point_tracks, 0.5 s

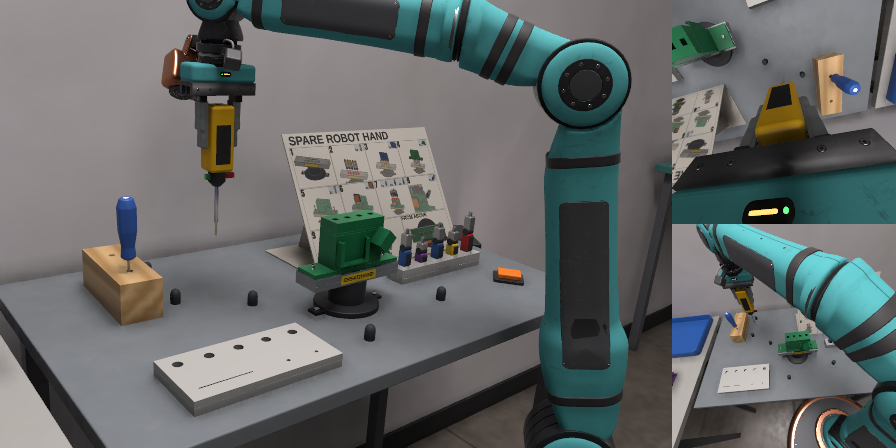R -193 -138 1054, -7 96 28, -79 12 -60, 42. Camera 474, 7 -96 -29
0: (217.6, 63.1, 1.020)
1: (233.2, 137.9, 1.073)
2: (199.0, 139.5, 1.036)

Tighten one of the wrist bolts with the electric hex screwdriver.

0: (301.3, 71.7, 1.010)
1: (310.6, 146.9, 1.059)
2: (284.1, 148.6, 1.028)
